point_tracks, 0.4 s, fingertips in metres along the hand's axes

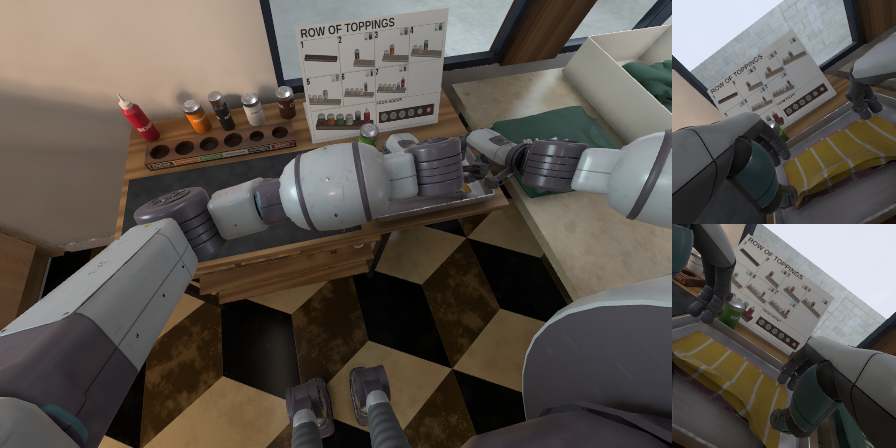R 343 -155 735, -3 26 96, -22 -94 25, 42, tips 22 27 153, 33 89 154, 9 89 154. L 152 -127 690, -2 35 94, 22 92 -33, 42, tips 21 -27 153, 33 -89 154, 9 -89 154. Base. Camera 1422, 0 -44 -90
0: (486.7, 141.7, 0.619)
1: (465.2, 176.3, 0.727)
2: (457.5, 156.0, 0.742)
3 thumb: (0.022, 0.027, 0.153)
4 index: (0.033, 0.089, 0.154)
5 middle: (0.009, 0.089, 0.154)
10: (407.8, 144.3, 0.578)
11: (398.3, 184.0, 0.680)
12: (391.3, 163.0, 0.701)
13 thumb: (0.021, -0.027, 0.153)
14 index: (0.033, -0.089, 0.154)
15 middle: (0.009, -0.089, 0.154)
base: (0.000, 0.000, 0.000)

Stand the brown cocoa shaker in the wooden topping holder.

0: (492.5, 128.8, 0.592)
1: (470.5, 168.7, 0.696)
2: (461.7, 148.5, 0.715)
10: (407.7, 144.2, 0.578)
11: (398.3, 183.9, 0.680)
12: (391.2, 163.1, 0.701)
14 index: (0.033, -0.090, 0.154)
15 middle: (0.009, -0.088, 0.155)
